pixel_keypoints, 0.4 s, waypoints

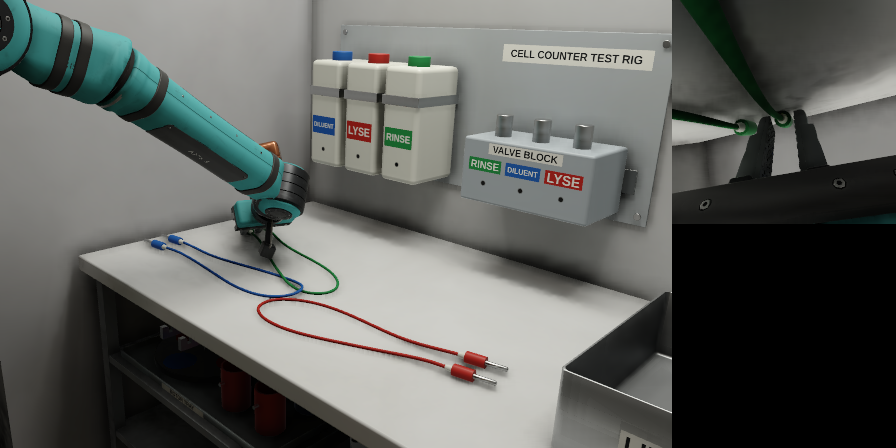R -174 8 1320, -37 30 88, -91 10 -41, 21. Camera 421, 3 -95 -30

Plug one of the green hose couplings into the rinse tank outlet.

R430466497419494494410495500
